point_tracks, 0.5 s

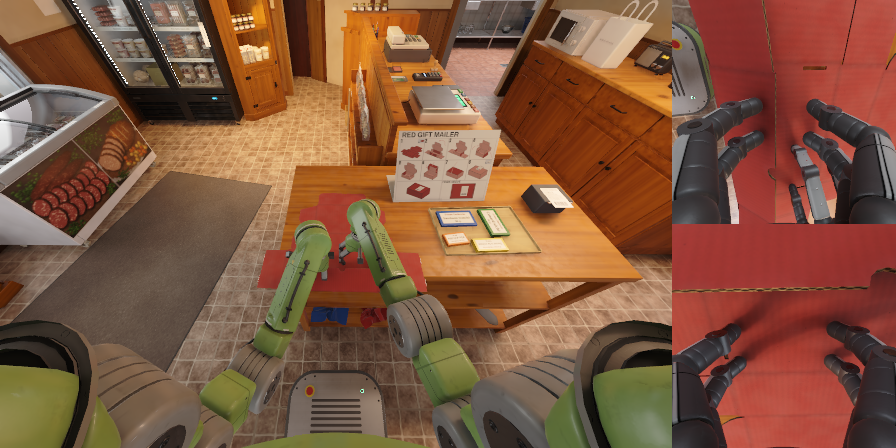R 77 127 830, 0 61 79, -100 -2 1, 80, tips 19 -48 147, 18 48 147, -18 50 147, -18 -48 146. L -53 138 762, 1 40 92, 2 -92 40, 41, tips 18 28 147, 18 -28 146, -18 -28 146, -18 28 147. Base. Head 0 52. Camera 1606, 0 -62 -78
0: (358.6, 239.1, 0.735)
1: (369.4, 257.4, 0.829)
2: (342.3, 256.9, 0.830)
3: (0.019, -0.048, 0.147)
4: (0.018, 0.048, 0.147)
5: (-0.018, 0.050, 0.147)
6: (-0.018, -0.048, 0.146)
10: (316.4, 254.0, 0.652)
11: (319.8, 254.9, 0.774)
12: (318.9, 272.5, 0.750)
13: (0.018, 0.028, 0.147)
14: (0.018, -0.028, 0.146)
15: (-0.018, -0.028, 0.146)
16: (-0.018, 0.028, 0.147)
base: (0.000, 0.000, 0.000)
head: (0.000, 0.902)

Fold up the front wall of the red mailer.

0: (358.4, 241.9, 0.745)
1: (369.4, 260.0, 0.838)
2: (342.2, 259.7, 0.839)
4: (0.018, 0.050, 0.148)
5: (-0.018, 0.049, 0.147)
6: (-0.018, -0.047, 0.148)
10: (316.7, 253.3, 0.661)
11: (319.8, 256.2, 0.781)
12: (319.2, 269.7, 0.762)
14: (0.018, -0.022, 0.146)
15: (-0.018, -0.023, 0.146)
16: (-0.018, 0.028, 0.146)
